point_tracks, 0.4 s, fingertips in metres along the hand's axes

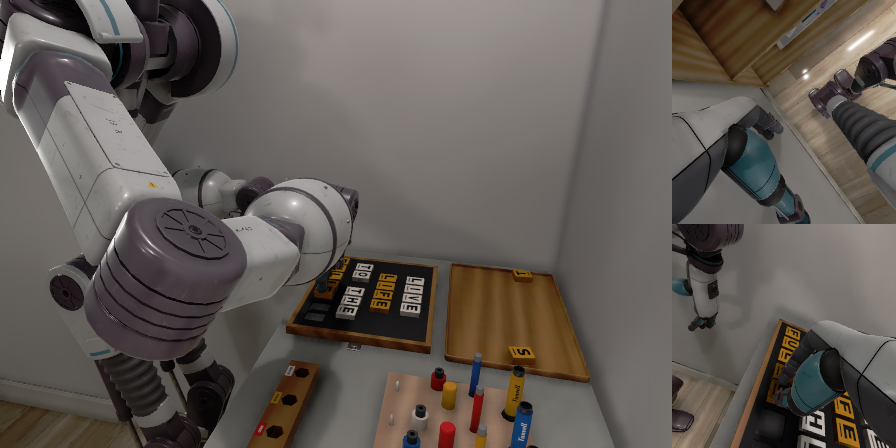R -25 124 1054, -15 90 40, 31 -34 89, 0, tips 20 44 154, 25 73 155, 9 56 79. L -297 135 1313, -74 48 47, -61 -77 -17, 119, tips 21 14 152, 30 -130 154, 6 -130 154. Base. Camera 1374, 1 -93 -36
0: (331.5, 230.4, 1.006)
1: (321.8, 281.8, 1.045)
2: (324.9, 277.7, 1.063)
3 thumb: (0.020, 0.044, 0.154)
4 index: (0.025, 0.073, 0.155)
5 middle: (0.009, 0.056, 0.079)
10: (254.8, 252.9, 1.256)
11: (208.8, 253.2, 1.301)
12: (242.0, 291.9, 1.325)
13 thumb: (0.021, 0.014, 0.152)
14 index: (0.030, -0.130, 0.154)
15 middle: (0.006, -0.130, 0.154)
base: (0.000, 0.000, 0.000)

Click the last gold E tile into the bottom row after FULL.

0: (331.5, 235.0, 1.009)
1: (321.8, 286.1, 1.049)
2: (325.1, 281.8, 1.067)
3 thumb: (0.023, 0.061, 0.148)
4 index: (0.027, 0.056, 0.150)
10: (254.7, 252.9, 1.256)
11: (208.7, 253.2, 1.301)
12: (242.0, 291.9, 1.324)
13 thumb: (0.021, 0.013, 0.152)
